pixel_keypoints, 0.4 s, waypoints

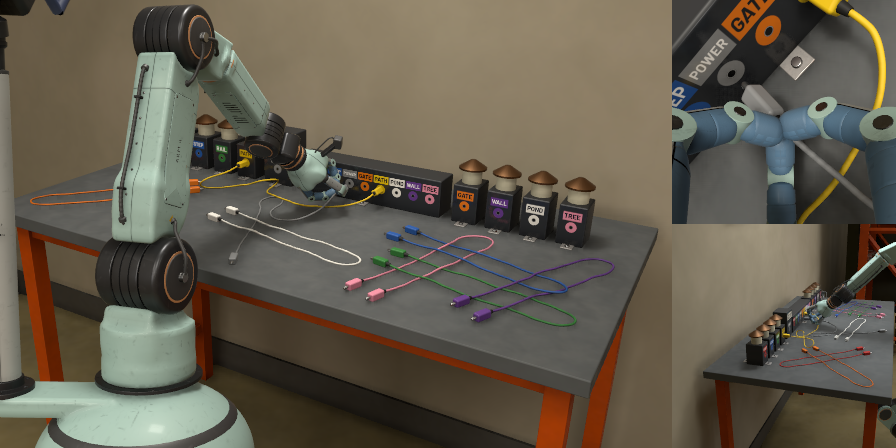R 4 -72 1650, 59 43 69, -14 89 -43, 0, tips 0 -9 131, 8 1 134, -7 2 134. Base. Camera 582, 2 -93 -37

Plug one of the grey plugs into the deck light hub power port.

R468412502502438503501457501t500512490i476490476m524489476 B500500500
